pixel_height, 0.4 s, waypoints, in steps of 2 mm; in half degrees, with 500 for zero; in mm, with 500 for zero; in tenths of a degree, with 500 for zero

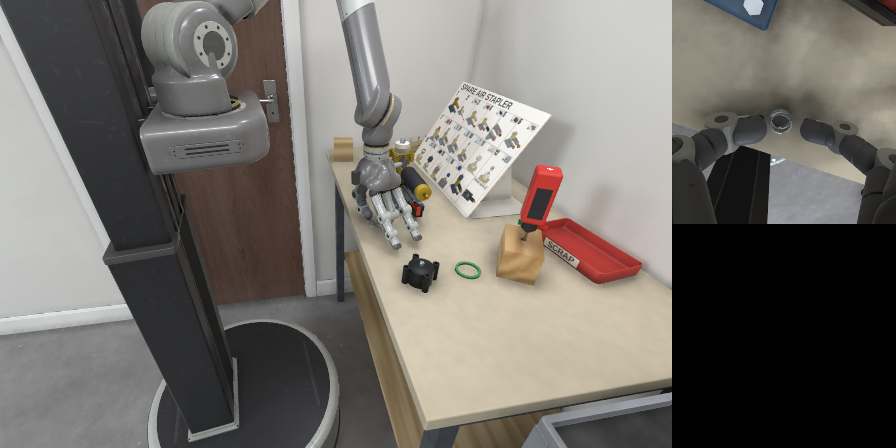R 92 462 724, 2 100 -3, 52 -4 -85, 28, tips 0 -27 158, 30 123 158, 0 25 160, -30 123 159. Base. Camera 1295, -1 54 84, 100 1 0

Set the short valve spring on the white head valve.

R373220416500500500490t500505500i500501499m500495500r500502498 B500500500
